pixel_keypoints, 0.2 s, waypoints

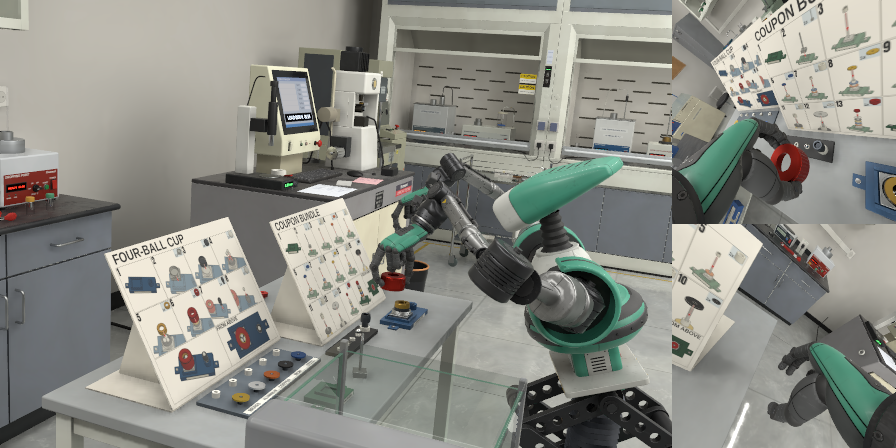R 211 17 2144, -8 98 20, -88 -16 45, 50, tips 15 14 125, 24 80 126, 6 80 126, -10 40 66, -21 39 60. L 128 128 1717, -8 98 19, 94 1 33, 50, tips 16 -10 125, 24 -75 125, 7 -75 125, -10 -42 56, -22 -42 51. Base. Camera 612, 7 -98 -20

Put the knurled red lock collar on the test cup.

R576446500585511499560504501t500500500i500499500m500500500r500500500l500500500 L568503556574575554553574558t502466493i498518496m499518494r500500500l500500500 B500500500
